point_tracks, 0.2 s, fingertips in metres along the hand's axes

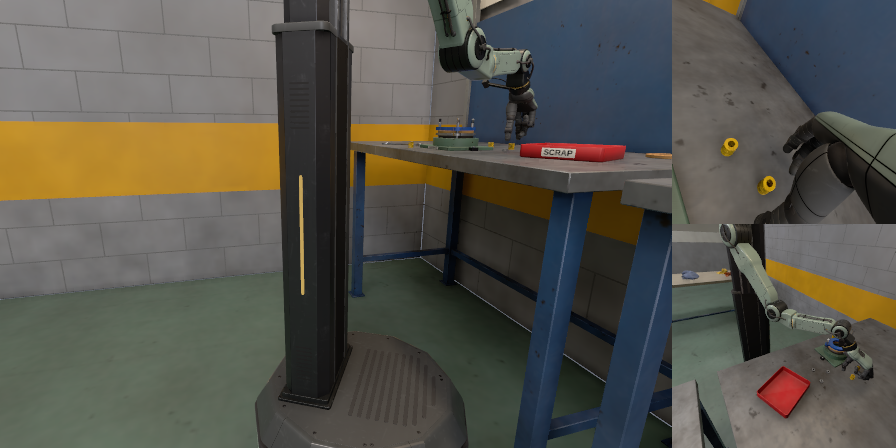R 643 -318 1345, -1 97 26, 70 -18 70, 76, tips 23 2 149, 26 115 150, 6 79 140, -13 49 79. Base. Camera 942, 1 -97 -26
0: (518.2, 99.5, 1.314)
1: (508.8, 134.7, 1.312)
2: (518.5, 134.4, 1.378)
3 thumb: (0.023, 0.002, 0.149)
4 index: (0.026, 0.115, 0.150)
5 middle: (0.006, 0.079, 0.140)
6 ring: (-0.013, 0.049, 0.079)
base: (0.000, 0.000, 0.000)

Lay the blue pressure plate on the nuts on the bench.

0: (518.2, 99.5, 1.314)
1: (506.8, 134.8, 1.299)
2: (520.3, 134.3, 1.391)
3 thumb: (0.020, -0.012, 0.147)
4 index: (0.031, 0.123, 0.150)
5 middle: (0.008, 0.120, 0.149)
